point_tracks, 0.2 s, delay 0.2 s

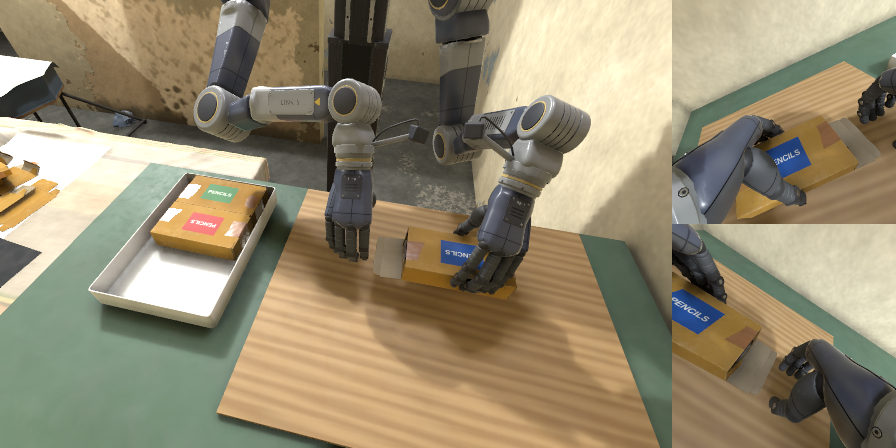R 50 32 602, 13 67 73, -19 74 -64, 42, tips 15 18 124, 21 75 126, 4 75 125, -12 76 121, -28 78 109. L 208 56 558, -30 56 77, 21 -75 63, 87, tips 15 5 125, 21 -96 126, 4 -97 126, -13 -97 122, -28 -102 103. Base. Camera 547, 3 -68 -74
0: (357.3, 191.8, 0.514)
1: (365.0, 227.6, 0.622)
2: (360.2, 254.0, 0.582)
3: (0.015, 0.018, 0.124)
4: (0.021, 0.075, 0.126)
5: (0.004, 0.075, 0.125)
6: (-0.012, 0.076, 0.121)
7: (-0.028, 0.078, 0.109)
10: (508.9, 214.5, 0.465)
11: (457.7, 231.7, 0.591)
12: (459.4, 283.2, 0.524)
13: (0.015, 0.005, 0.125)
14: (0.021, -0.096, 0.126)
15: (0.004, -0.097, 0.126)
16: (-0.013, -0.097, 0.122)
17: (-0.028, -0.102, 0.103)
base: (0.000, 0.000, 0.000)

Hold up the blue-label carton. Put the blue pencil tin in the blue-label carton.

0: (364.2, 181.7, 0.498)
1: (366.3, 219.8, 0.608)
2: (361.6, 246.2, 0.568)
3: (0.015, 0.018, 0.125)
6: (-0.013, 0.075, 0.121)
10: (521.1, 195.6, 0.437)
11: (464.6, 220.9, 0.558)
12: (466.9, 266.0, 0.501)
13: (0.015, -0.011, 0.127)
14: (0.021, -0.084, 0.127)
15: (0.004, -0.094, 0.126)
16: (-0.012, -0.095, 0.122)
17: (-0.028, -0.101, 0.104)
